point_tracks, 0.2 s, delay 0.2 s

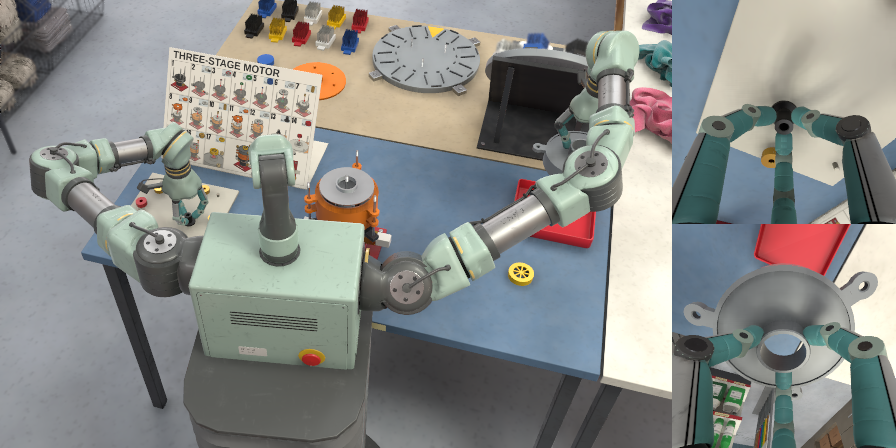R 518 -161 1596, 0 67 74, 91 31 -28, 43, tips 0 -30 145, 25 14 145, -26 15 145. L -370 -23 1895, 0 68 73, -70 -53 49, 18, tips 0 17 146, 15 -9 146, -15 -9 147. Base. Camera 2211, 0 -68 -74
0: (595.9, 101.1, 1.507)
1: (566.6, 142.2, 1.604)
2: (596.5, 150.5, 1.587)
3: (0.000, -0.030, 0.145)
4: (0.025, 0.014, 0.145)
5: (-0.026, 0.015, 0.145)
10: (179.5, 179.1, 1.807)
11: (182.0, 209.8, 1.905)
12: (191.3, 217.8, 1.886)
13: (0.000, 0.017, 0.146)
14: (0.015, -0.009, 0.146)
15: (-0.015, -0.009, 0.147)
base: (0.000, 0.000, 0.000)

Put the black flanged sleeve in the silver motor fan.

0: (595.9, 100.9, 1.507)
1: (570.1, 143.0, 1.602)
2: (593.0, 149.4, 1.588)
3: (-0.001, 0.007, 0.125)
4: (-0.014, -0.010, 0.115)
5: (0.017, -0.014, 0.106)
10: (181.5, 171.2, 1.785)
11: (186.2, 204.3, 1.878)
12: (191.1, 208.6, 1.868)
13: (0.000, 0.011, 0.144)
14: (0.008, -0.004, 0.143)
15: (-0.007, -0.004, 0.143)
